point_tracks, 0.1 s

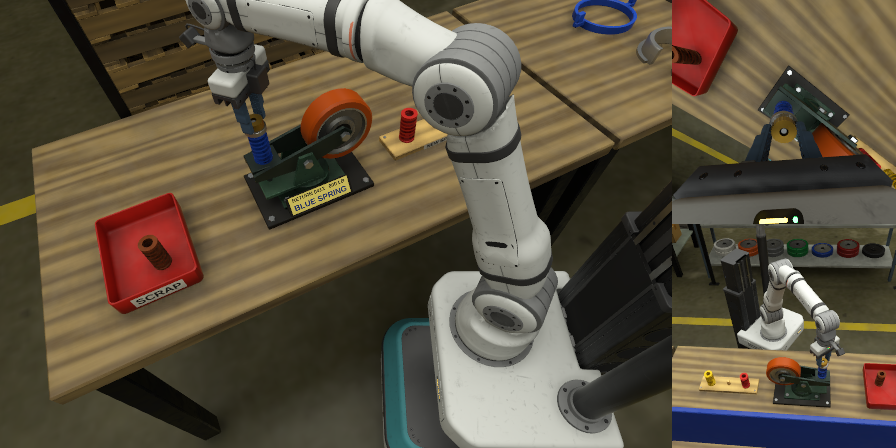R -154 -194 774, 6 57 82, 39 -77 50, 35. Base. Camera 741, -6 -57 -82
0: (235.4, 61.2, 0.675)
1: (244.8, 128.3, 0.760)
2: (259.2, 109.1, 0.787)
base: (0.000, 0.000, 0.000)

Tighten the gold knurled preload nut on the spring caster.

0: (235.1, 61.1, 0.674)
1: (241.6, 132.1, 0.753)
2: (261.8, 105.7, 0.791)
